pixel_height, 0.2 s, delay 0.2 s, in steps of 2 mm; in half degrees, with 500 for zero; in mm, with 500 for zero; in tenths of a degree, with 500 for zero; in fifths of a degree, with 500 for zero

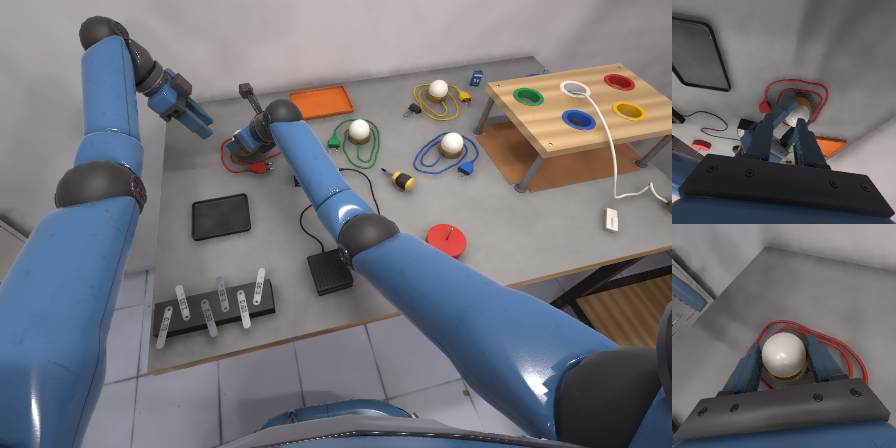R -236 568 655, -58 66 47, 63 0 78, 61. L -296 486 609, 46 88 9, -19 0 98, 30. Base. Head -8 55. Camera 1454, 0 82 57, 100 0 0

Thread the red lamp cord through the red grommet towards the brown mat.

R243106489500500500490 L210129482500500500500 B500500500 E500500
